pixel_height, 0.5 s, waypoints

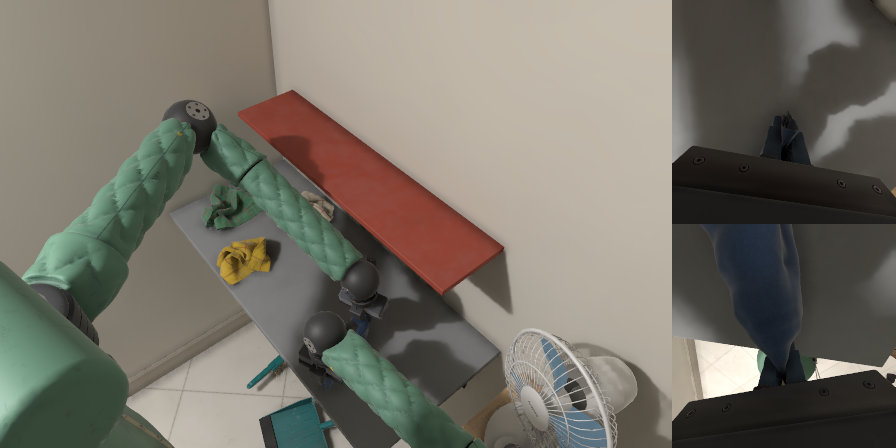R -23 1119 566, 0 100 0, 88 0 -48, 7. L 79 1118 745, 12 97 20, 87 -1 -49, 7. Base. Camera 1164, 0 72 69, 100 0 0

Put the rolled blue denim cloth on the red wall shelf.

R348385049500433500501 L340310050500432500498 B500500500
